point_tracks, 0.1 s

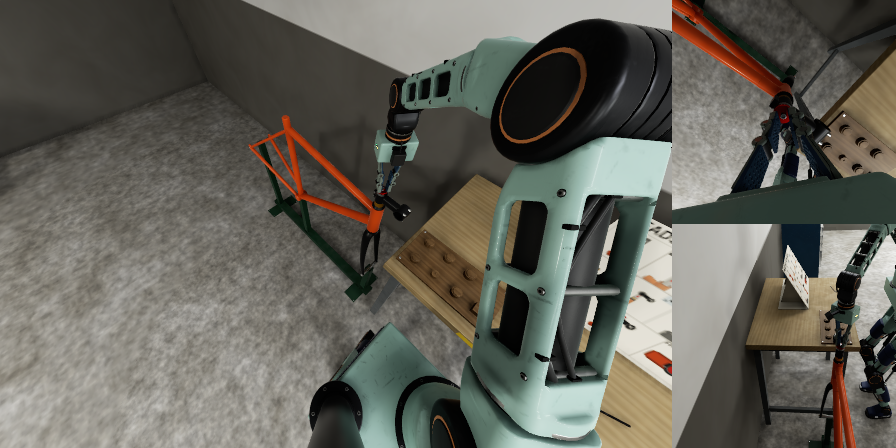R 153 -122 708, 0 53 84, 100 -7 4, 17. Base. Camera 684, 0 -53 -85
0: (391.5, 154.4, 0.607)
1: (377.6, 184.8, 0.708)
2: (389.1, 184.2, 0.709)
base: (0.000, 0.000, 0.000)

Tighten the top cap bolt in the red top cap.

0: (391.7, 154.3, 0.607)
1: (379.0, 186.9, 0.703)
2: (387.8, 182.0, 0.714)
